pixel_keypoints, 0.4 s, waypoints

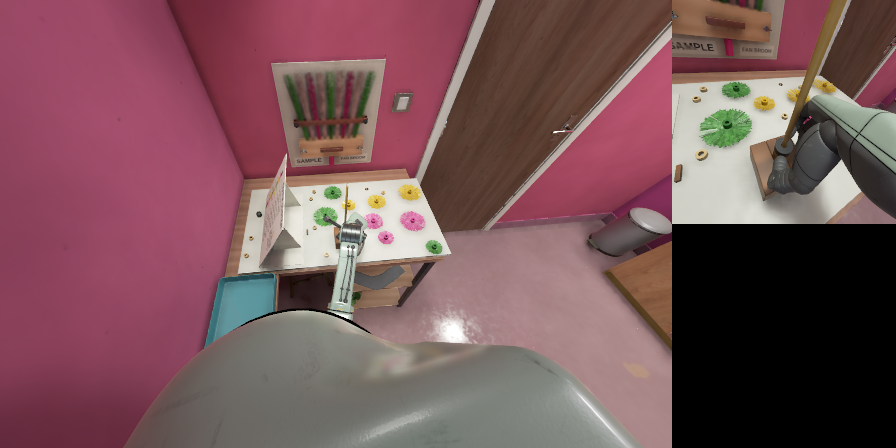R 41 26 980, -31 35 88, 62 -63 47, 23, tips 23 27 129, 22 84 131, 8 52 83, -13 49 73. Base. Head -27 53. Camera 901, 0 -60 -80

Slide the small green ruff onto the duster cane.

R528495479514514485518508479t500503500i500499500m500500506r500499506
